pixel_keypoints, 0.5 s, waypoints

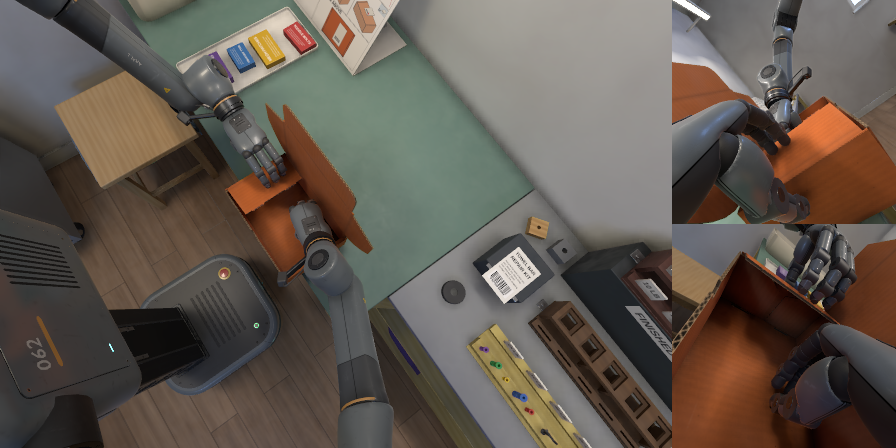R -83 -4 813, -12 4 99, -29 -96 0, 4, tips 17 37 123, 24 58 125, 6 58 125, -14 59 121. L -166 -117 768, 29 62 72, -54 -52 67, 60, tips 17 -8 123, 27 -85 124, 6 -85 125, -16 -85 121. Base. Camera 1595, 6 -23 -97

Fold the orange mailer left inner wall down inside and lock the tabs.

R467498522468516518462487519t498476503i500500499m500500500r500500500 L416379501424412512441442546t500496500i500502500m500502500r500503500 B500500500
